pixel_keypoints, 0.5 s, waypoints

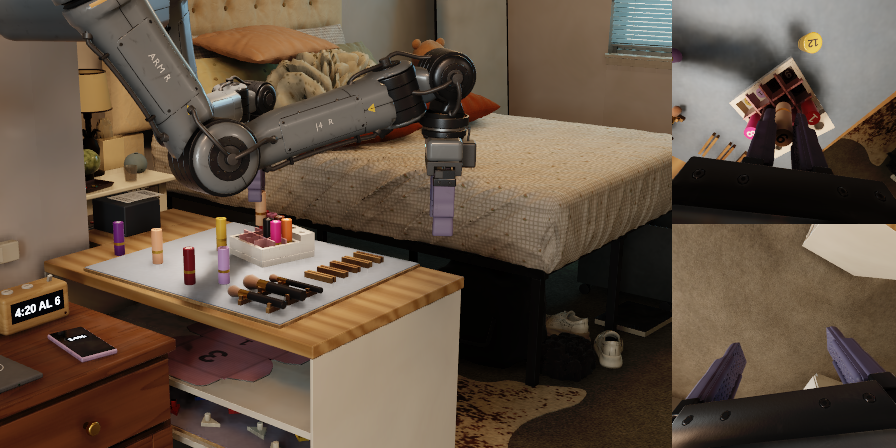R 153 -9 1475, 0 96 27, 5 -27 96, 94. L -170 -63 2169, -1 97 26, 13 -26 96, 22. Base. Camera 1460, 0 -96 -27

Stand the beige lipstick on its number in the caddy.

R606369500 L420404506422481504419488507 B500500500
